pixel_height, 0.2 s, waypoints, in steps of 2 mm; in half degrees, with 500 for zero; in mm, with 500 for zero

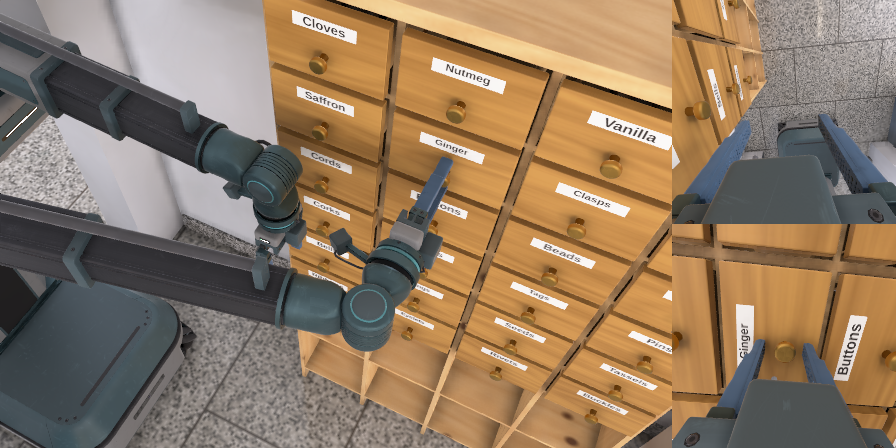R 148 722 560, 46 0 89, 0 100 0, 44. L -86 959 565, 0 100 0, -45 0 -89, 80. Camera 1890, 0 83 56, 100 0 0

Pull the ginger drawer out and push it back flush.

R441178584500500500460 L283262466500500500500
